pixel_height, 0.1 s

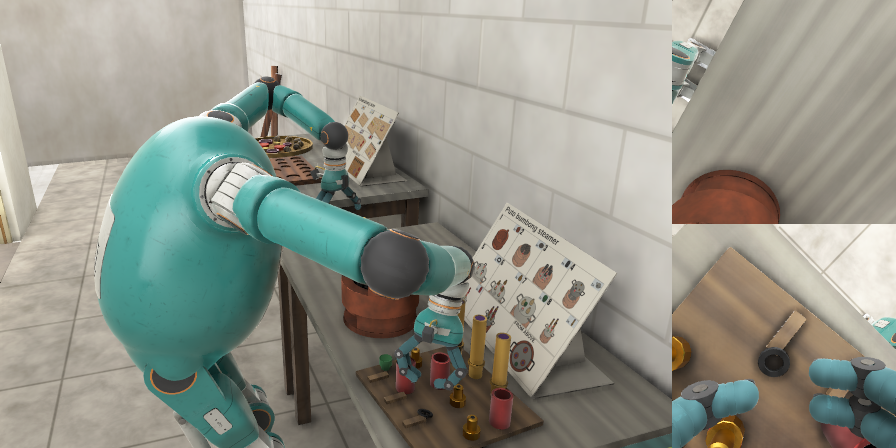R 157 688 909, -22 95 -22, -90 -10 43, 28, tips 0 -23 130, 12 22 131, -12 22 131. L -11 579 1503, 0 100 2, 67 -1 74, 126, tips 0 95 132, 12 -93 134, -12 -93 134. Base. Camera 769, -1 37 93, 100 2 0

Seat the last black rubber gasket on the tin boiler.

R426396056499497501499t500500500i500500500m500500500 L335218190t500501499i500499500m500499500 B500500500
